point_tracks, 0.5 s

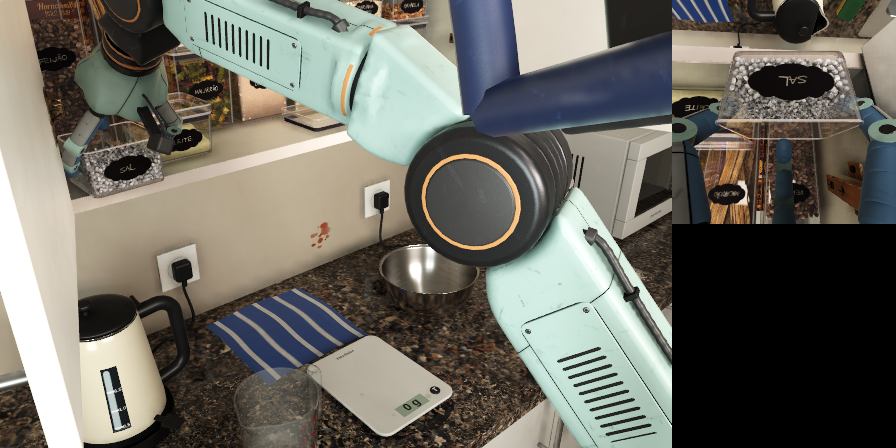R -278 -110 728, -45 43 78, -89 -17 -42, 79, tips 0 -58 147, 56 35 148, -16 9 145. Camera 719, -2 -90 -43
0: (124.8, 71.6, 0.634)
1: (149.4, 142.1, 0.749)
2: (64.1, 123.4, 0.707)
3: (0.000, -0.058, 0.147)
4: (0.056, 0.035, 0.148)
5: (-0.016, 0.009, 0.145)

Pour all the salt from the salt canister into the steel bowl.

0: (123.0, 72.0, 0.632)
1: (139.2, 140.8, 0.742)
2: (72.1, 126.0, 0.710)
3: (0.000, -0.050, 0.147)
4: (0.037, 0.016, 0.146)
5: (0.018, -0.010, 0.115)
